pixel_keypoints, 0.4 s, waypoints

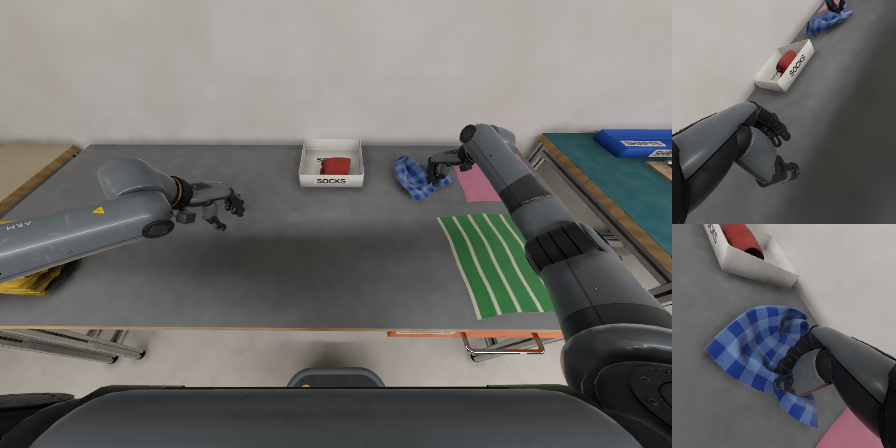R 339 -153 785, 0 61 79, -60 -63 49, 0, tips 16 36 125, 24 51 125, 6 50 126, -13 48 121. L -276 -15 579, 0 61 79, -45 71 -54, 36, tips 17 -21 123, 26 -73 125, 6 -73 125, -15 -73 121. Base. Head 0 52. Camera 1341, 0 -62 -79

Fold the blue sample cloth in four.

R610381479599430481595425482t506542479i498478489m500487492r500500500 L373438503384502499403477506t500500500i500500500m500500500r500500500 B500500500 E500500
